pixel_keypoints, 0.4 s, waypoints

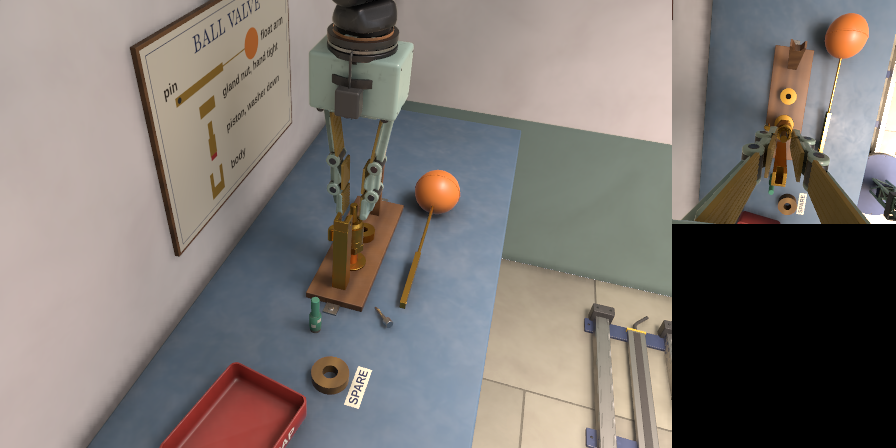R 28 -38 850, -2 78 63, 95 22 -24, 24. Camera 645, 2 -78 -63

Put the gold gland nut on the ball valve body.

R525333502499433504543445497
